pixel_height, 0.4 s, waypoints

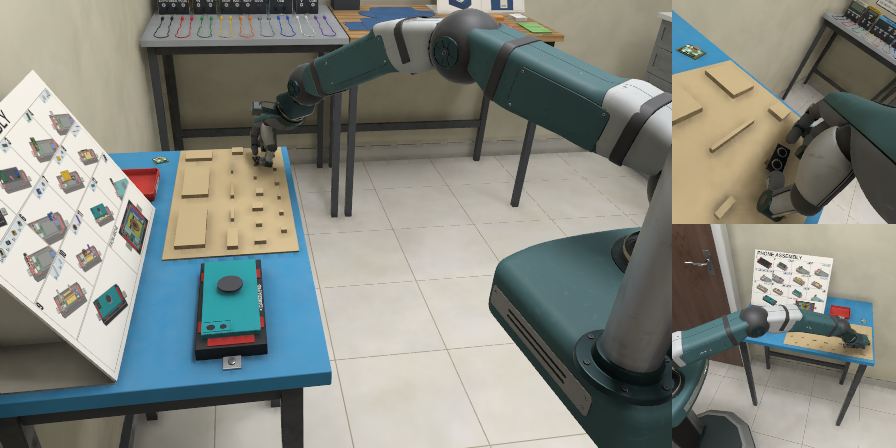R -152 531 1107, -25 96 -11, -39 0 92, 24, tips 16 20 106, 16 74 108, 6 44 74. Base. Camera 542, 1 53 85, 100 -3 0

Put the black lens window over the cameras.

R257161008500500500496t501504500i501495500m500500500 B500500500
